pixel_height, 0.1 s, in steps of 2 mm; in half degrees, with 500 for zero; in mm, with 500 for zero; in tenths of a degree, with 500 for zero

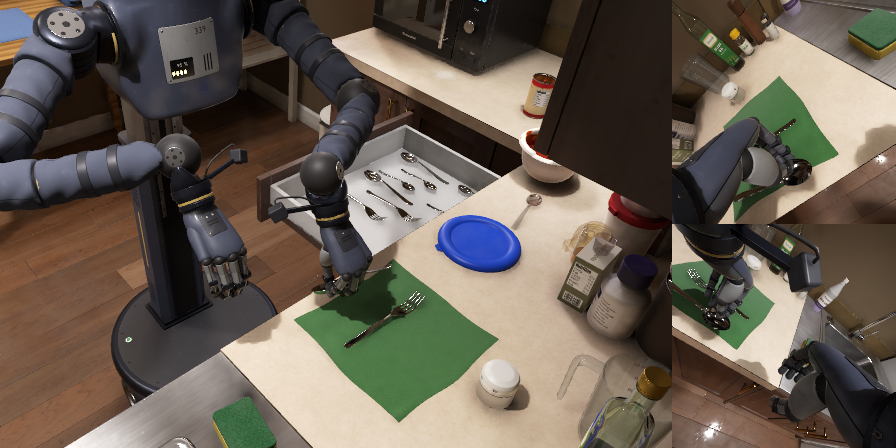R -133 718 719, 0 100 0, 66 0 -75, 34, tips 15 22 125, 21 71 126, 4 71 125, -12 72 122, -27 74 109. L 49 771 757, -11 98 14, -63 -18 76, 0, tips 15 -39 124, 22 -50 125, 4 -51 126, -12 -47 122, -27 -49 109. Base. Camera 1741, 4 63 77, 100 -7 0

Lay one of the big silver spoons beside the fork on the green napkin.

R227277511500500500499t500500500i500500500m500500500r500499500l500500500 L332288485t502487495i499508497m500504498l500500500 B502500500
